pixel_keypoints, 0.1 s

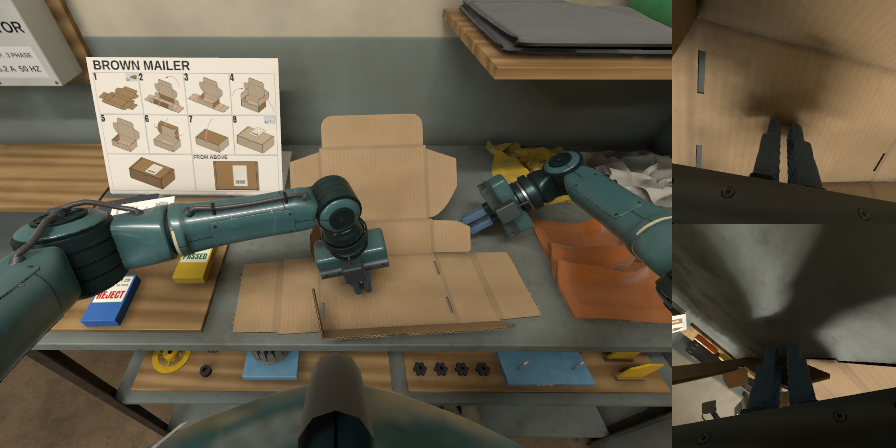R 253 12 664, -76 49 43, 59 79 14, 9. L 48 112 587, 24 67 70, 97 -21 -13, 9. Base. Head 0 46. Camera 514, 0 -70 -72

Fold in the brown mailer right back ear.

R684464458618501458628521460 L510535515534592511516598513 B500500500 E501500
